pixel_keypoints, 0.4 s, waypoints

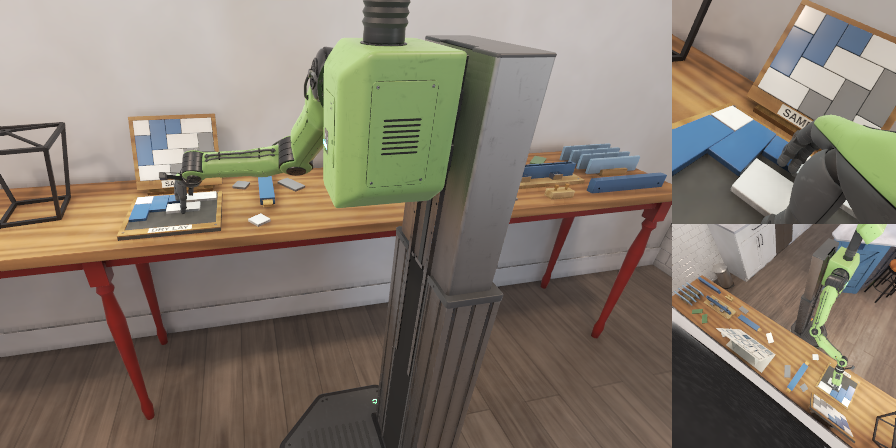R -494 -67 1266, -26 80 54, -39 -60 70, 56, tips 14 11 124, 23 82 126, 6 82 125, -10 40 63. Base. Camera 628, 2 -86 -51

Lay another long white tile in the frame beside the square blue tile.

R349416512347473516345455510t500501500i500500500m500500500r500500503 B500500500
